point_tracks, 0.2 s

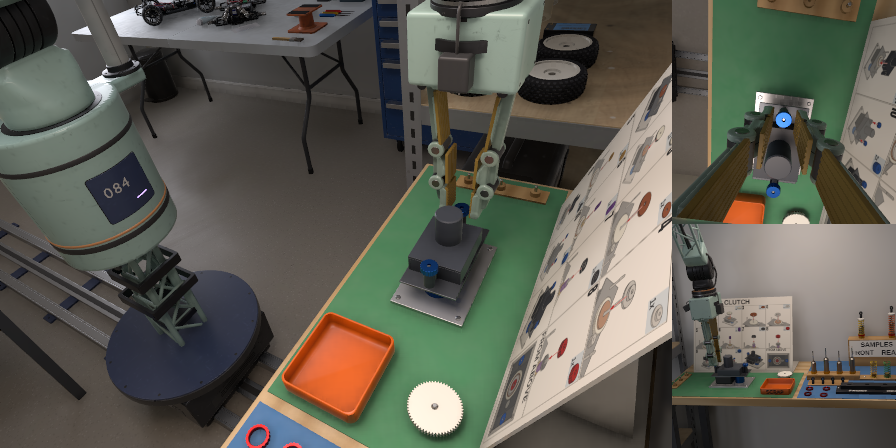R 172 -39 584, 13 77 62, 84 24 -48, 29. Camera 475, -15 -75 -65
0: (467.3, 111.5, 0.509)
1: (444.6, 190.2, 0.596)
2: (479.9, 197.9, 0.573)

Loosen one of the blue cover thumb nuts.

0: (466.9, 112.7, 0.510)
1: (447.7, 188.0, 0.601)
2: (476.8, 201.9, 0.569)
